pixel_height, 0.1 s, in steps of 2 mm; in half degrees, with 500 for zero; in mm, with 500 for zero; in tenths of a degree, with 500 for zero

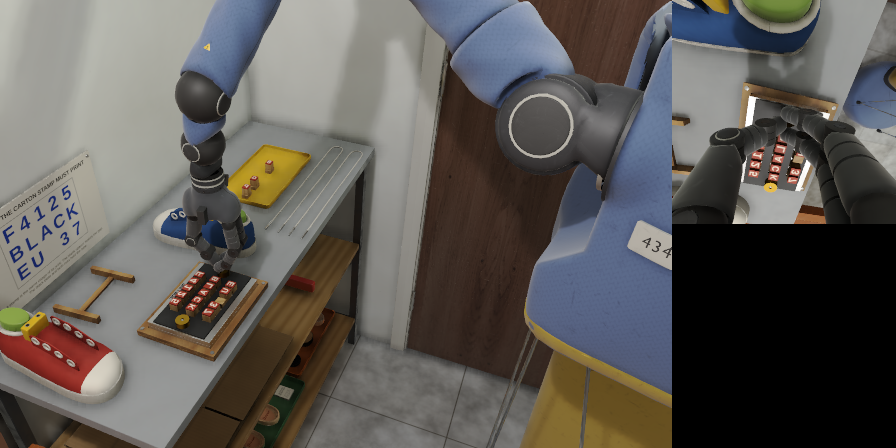R -219 776 903, 0 100 0, 98 0 -21, 0, tips 0 -8 176, 15 5 177, -15 5 178. Base. Camera 1670, 1 60 80, 100 -2 0

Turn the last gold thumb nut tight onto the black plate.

R218259447500450500500t500503500i500500500m500499499 B500500500
